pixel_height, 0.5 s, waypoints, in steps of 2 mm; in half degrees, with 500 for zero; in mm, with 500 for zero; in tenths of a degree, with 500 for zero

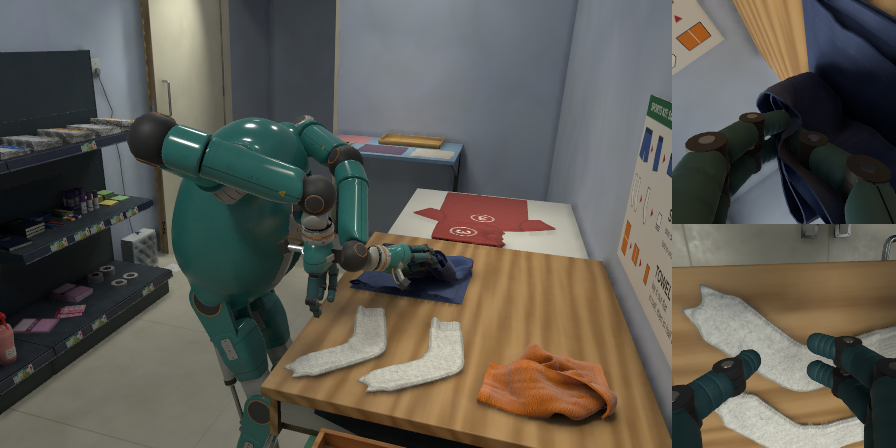R -16 499 963, 5 98 17, 28 -18 94, 34, tips 0 -26 145, 12 25 146, -12 25 146. L 247 529 1252, 84 24 49, -47 78 41, 0, tips 0 8 146, 12 -4 146, -12 -6 147. Base. Camera 1476, 1 33 94, 100 -3 0

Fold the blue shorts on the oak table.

R320301489500500500499t500500500i500500500m500500500 L427268465462487490501t500474484i500519489m500522488 B500500500
